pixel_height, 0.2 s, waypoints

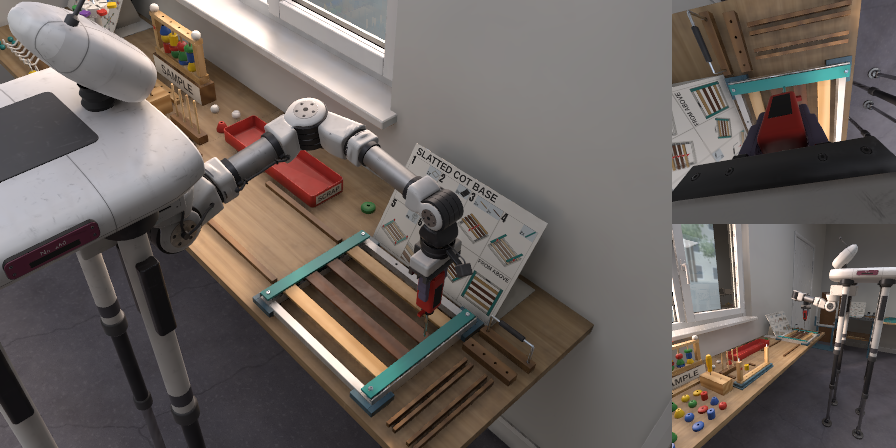R 206 1061 941, 2 100 0, -71 1 -70, 42. Base. Camera 1310, 0 68 73, 100 0 0

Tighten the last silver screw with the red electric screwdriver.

R410302250500502501490 B500500500
